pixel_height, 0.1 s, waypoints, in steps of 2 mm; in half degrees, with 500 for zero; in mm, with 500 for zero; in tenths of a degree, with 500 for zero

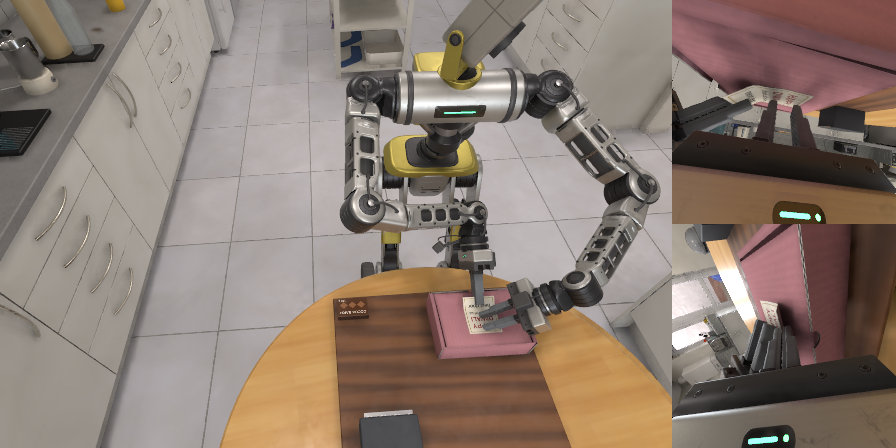R 317 862 453, 4 57 -82, -3 82 57, 0. L 323 859 397, -79 62 -4, 5 -1 -100, 20. Base. Camera 1702, -3 78 63, 100 3 0

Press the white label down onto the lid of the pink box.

R477298420501499500500 L485321417500500500500 B500500500
